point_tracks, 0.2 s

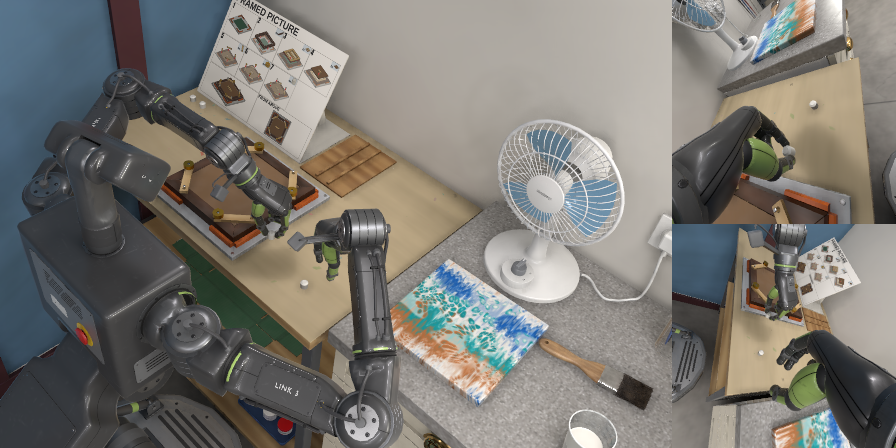R -16 77 1342, -8 71 70, -27 -69 67, 31, tips 15 24 124, 23 70 125, 6 70 125, -10 41 66, -21 39 59. L -141 18 1563, -8 71 70, -98 -18 7, 4, tips 15 -34 124, 16 -61 125, 7 -44 65, -9 -40 58, -21 -41 53. Base. Camera 1191, 8 -71 -70
0: (331.0, 218.4, 1.258)
1: (329.9, 274.3, 1.325)
2: (322.7, 254.5, 1.359)
3: (0.015, 0.024, 0.124)
4: (0.023, 0.070, 0.125)
5: (0.006, 0.070, 0.125)
6: (-0.010, 0.041, 0.066)
7: (-0.021, 0.039, 0.059)
10: (271.6, 190.3, 1.479)
11: (265.3, 230.0, 1.564)
12: (275.8, 232.0, 1.562)
13: (0.015, -0.034, 0.124)
14: (0.016, -0.061, 0.125)
15: (0.007, -0.044, 0.065)
16: (-0.009, -0.040, 0.058)
17: (-0.021, -0.041, 0.053)
base: (0.000, 0.000, 0.000)

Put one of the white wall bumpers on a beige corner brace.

0: (330.8, 218.3, 1.258)
1: (329.7, 274.2, 1.325)
2: (322.5, 254.5, 1.359)
4: (0.024, 0.070, 0.125)
5: (0.006, 0.070, 0.126)
7: (-0.022, 0.039, 0.059)
10: (258.8, 170.4, 1.494)
11: (254.4, 210.6, 1.580)
12: (262.6, 213.4, 1.576)
13: (0.016, -0.046, 0.120)
14: (0.017, -0.050, 0.121)
15: (0.007, -0.044, 0.064)
16: (-0.010, -0.041, 0.057)
17: (-0.021, -0.041, 0.052)
